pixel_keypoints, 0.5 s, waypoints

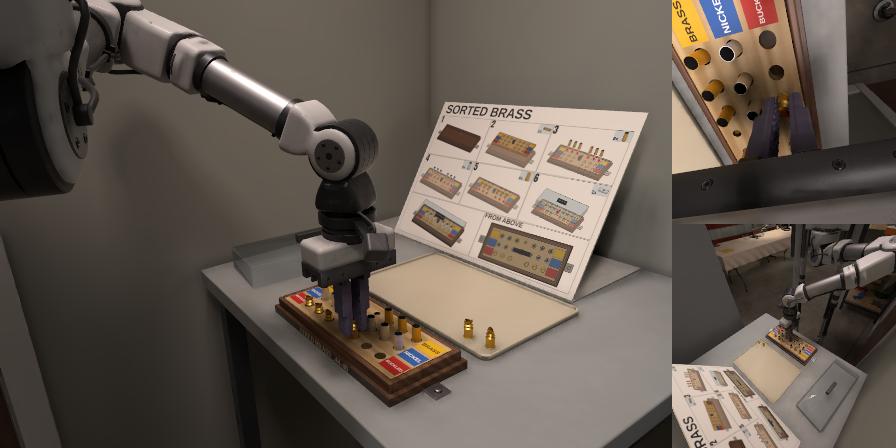R 22 126 651, 6 95 32, -84 22 -50, 11. Base. Camera 374, -6 -95 -32

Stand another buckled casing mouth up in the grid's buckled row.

R511523506529645509503660502 B500500500
